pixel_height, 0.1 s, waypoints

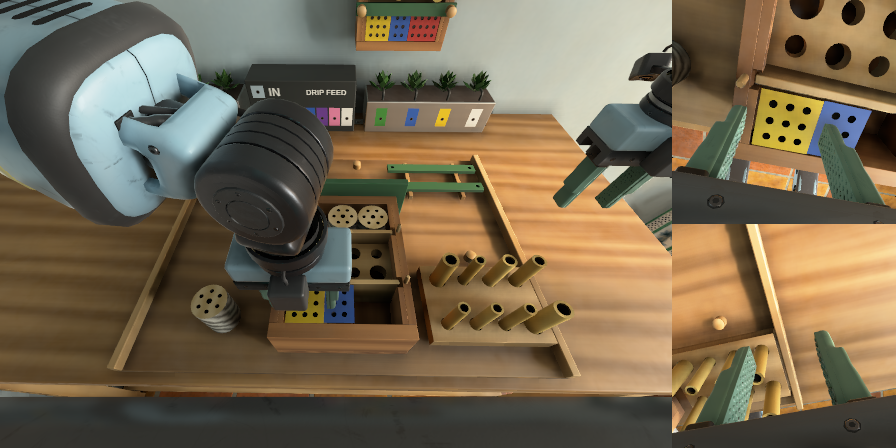R 341 271 250, 0 100 0, 100 0 -2, 49. L -42 328 131, 0 100 0, 100 0 -2, 60. Base. Head 0 53. Camera 436, 0 80 60, 100 0 0

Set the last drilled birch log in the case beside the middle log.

R585196165500499500500 L287286135500499500500 B500500500 E497498
